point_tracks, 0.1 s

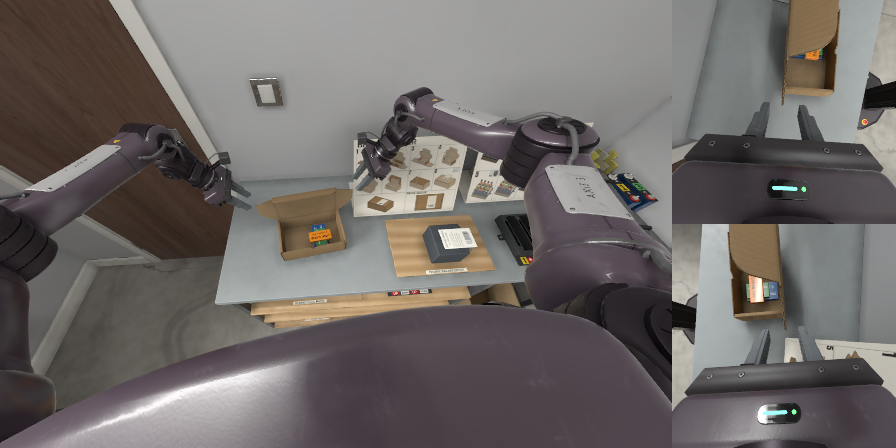R 73 -141 746, -49 53 69, -21 -84 50, 40. L -283 -75 706, 48 35 80, 21 84 -50, 40. Base. Head -12 58. Camera 778, 0 -53 -85
0: (379.7, 154.0, 0.663)
1: (359.4, 187.6, 0.731)
2: (354.7, 174.1, 0.761)
10: (209.8, 180.1, 0.610)
11: (245.4, 207.0, 0.691)
12: (245.1, 191.9, 0.721)
base: (0.000, 0.000, 0.000)
head: (-0.211, 1.012)

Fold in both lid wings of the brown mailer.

0: (377.8, 156.1, 0.670)
1: (357.9, 189.2, 0.738)
2: (353.2, 175.7, 0.768)
10: (212.8, 181.8, 0.617)
11: (247.8, 208.0, 0.699)
12: (247.4, 192.9, 0.729)
